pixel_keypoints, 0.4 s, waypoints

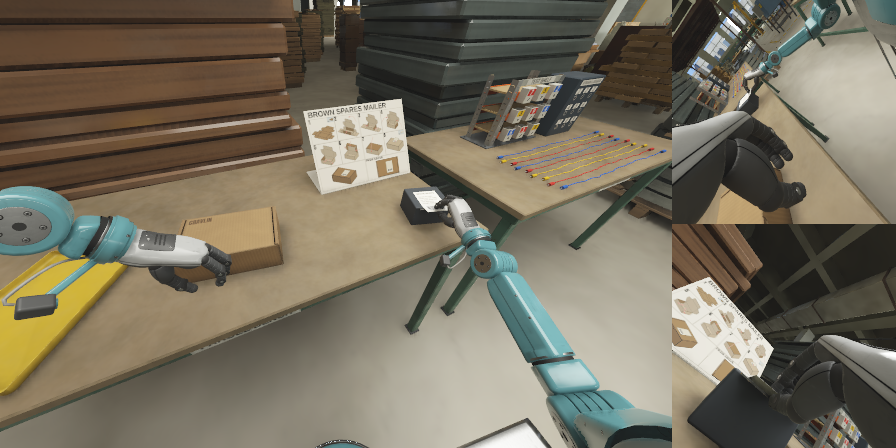R 312 -44 675, -11 -18 98, -7 -98 -19, 0, tips 15 40 123, 21 53 125, 4 53 125. L -238 107 408, 1 67 74, -93 27 -23, 30, tips 15 -24 124, 21 -69 125, 4 -70 125. Base. Head -15 42. Camera 1326, 0 -74 -68

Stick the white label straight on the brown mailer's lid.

R639477430609475443609465443t501511496i499491496m501493497 L332525500352593498386578501t500500500i500500500m500500501 B500500500
